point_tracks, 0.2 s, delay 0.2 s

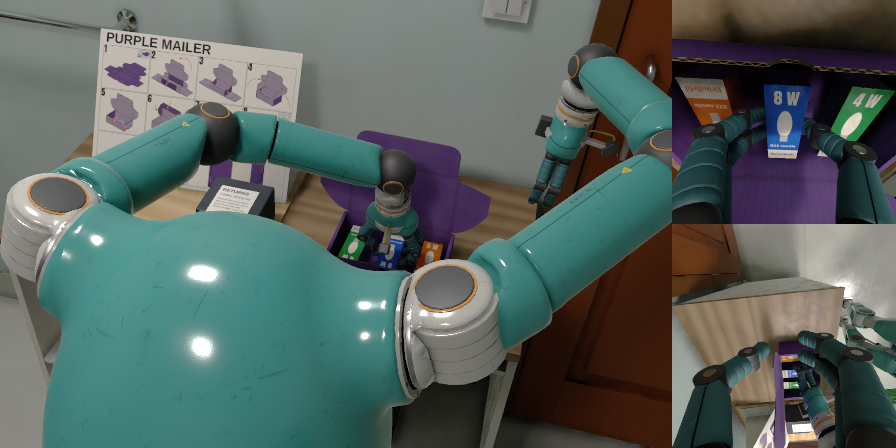R 345 -57 1286, -15 74 66, -30 60 -74, 30, tips 0 -24 145, 12 23 147, -12 23 147. L 101 53 1421, 3 58 81, -96 -20 19, 33, tips 0 26 145, 12 -24 146, -12 -25 146. Base. Camera 995, 4 -76 -64
0: (566.2, 130.5, 1.207)
1: (542.7, 180.8, 1.304)
2: (539.5, 197.7, 1.267)
3: (0.000, -0.024, 0.145)
4: (0.012, 0.023, 0.147)
5: (-0.012, 0.023, 0.147)
10: (391.2, 213.3, 1.324)
11: (375.7, 248.8, 1.426)
12: (403.6, 254.8, 1.416)
13: (0.000, 0.026, 0.145)
14: (0.012, -0.024, 0.146)
15: (-0.012, -0.025, 0.146)
base: (0.000, 0.000, 0.000)

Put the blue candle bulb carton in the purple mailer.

0: (566.2, 130.2, 1.207)
1: (542.7, 180.5, 1.304)
2: (539.6, 197.4, 1.267)
3: (0.000, -0.025, 0.145)
10: (390.7, 214.6, 1.327)
11: (374.8, 249.7, 1.430)
12: (403.6, 256.0, 1.419)
13: (0.000, 0.027, 0.145)
14: (0.012, -0.026, 0.146)
15: (-0.012, -0.026, 0.147)
